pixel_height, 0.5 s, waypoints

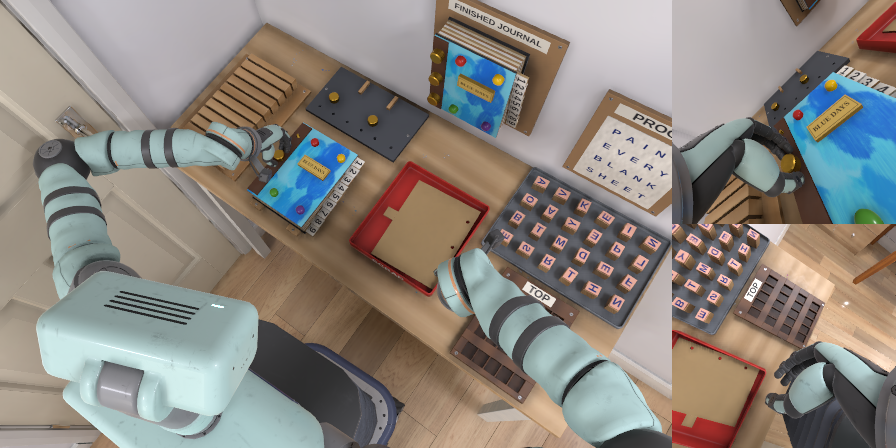R 74 867 228, -38 71 59, 39 71 -59, 20, tips 13 23 104, 20 56 105, 5 56 105. L -243 964 543, 0 100 -2, -49 -2 -87, 27, tips 13 -19 104, 20 -59 105, 5 -59 105. Base. Camera 1029, -12 92 36, 99 12 0

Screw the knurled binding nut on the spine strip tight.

R442280162500500500501t500499500i500500500m500501500 L278154065501460501477t500490499i500506499m500507498 B500500500
